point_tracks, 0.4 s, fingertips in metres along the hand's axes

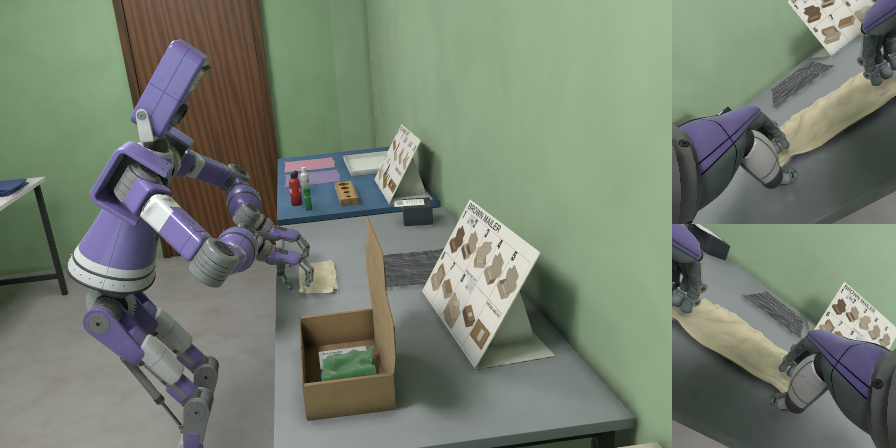R -113 178 1814, 31 89 33, 95 -32 -2, 36, tips 15 21 124, 21 73 126, 4 73 125, -13 74 121. L -131 121 1990, 31 89 33, -95 32 2, 32, tips 15 -23 124, 21 -70 125, 4 -71 125, -12 -71 122. Base. Camera 779, -9 -94 -33
0: (284.4, 246.9, 1.774)
1: (288.8, 284.7, 1.814)
2: (306.4, 278.8, 1.813)
3 thumb: (0.015, 0.021, 0.124)
4 index: (0.021, 0.073, 0.126)
5 middle: (0.004, 0.073, 0.125)
6 ring: (-0.013, 0.074, 0.121)
10: (283.5, 227.3, 1.950)
11: (288.1, 261.9, 1.990)
12: (303.0, 257.0, 1.989)
13 thumb: (0.015, -0.023, 0.124)
14 index: (0.021, -0.070, 0.125)
15 middle: (0.004, -0.071, 0.125)
16 ring: (-0.012, -0.071, 0.122)
base: (0.000, 0.000, 0.000)

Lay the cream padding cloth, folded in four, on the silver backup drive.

0: (286.2, 234.5, 1.759)
1: (285.6, 273.8, 1.797)
2: (307.3, 267.4, 1.803)
3 thumb: (0.015, 0.015, 0.124)
4 index: (0.021, 0.078, 0.126)
5 middle: (0.004, 0.078, 0.125)
6 ring: (-0.013, 0.079, 0.121)
10: (286.0, 215.0, 1.941)
11: (285.4, 250.7, 1.981)
12: (305.2, 246.3, 1.976)
13 thumb: (0.015, -0.016, 0.124)
14 index: (0.021, -0.078, 0.125)
15 middle: (0.004, -0.079, 0.125)
16 ring: (-0.012, -0.079, 0.122)
